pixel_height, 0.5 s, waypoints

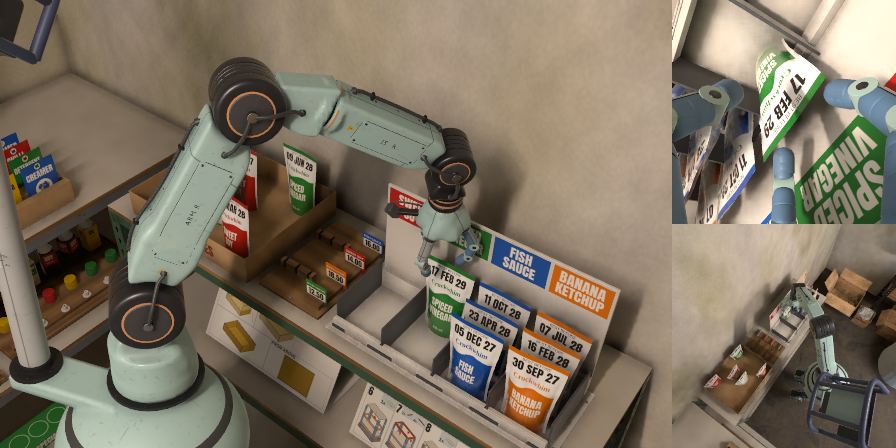R 185 939 1025, 2 99 15, 62 -13 77, 63, tips 0 -40 147, 34 20 147, -34 20 147. Base. Camera 1146, 0 64 77, 100 1 0

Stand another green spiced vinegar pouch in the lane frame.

R374229220497501501501t500499500i500500500m500500500 B500500500
